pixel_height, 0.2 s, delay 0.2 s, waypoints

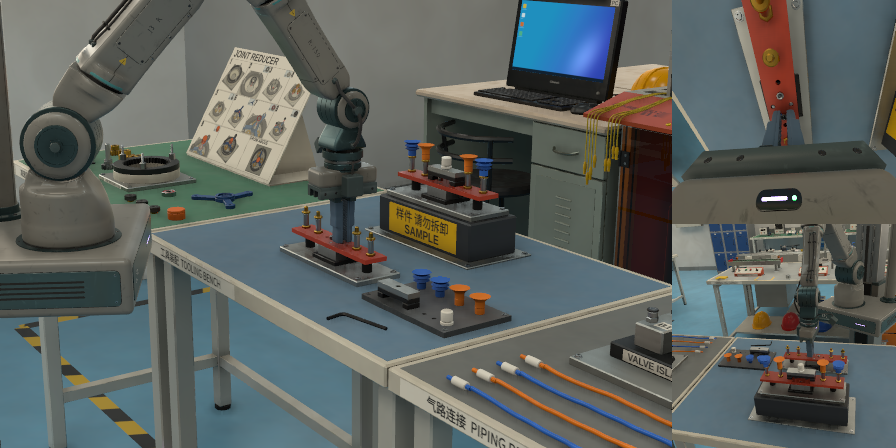R 9 534 1865, -1 100 0, 88 1 48, 8. Base. Camera 591, 0 27 96, 100 0 0

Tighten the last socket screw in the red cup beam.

R341234057499602500492
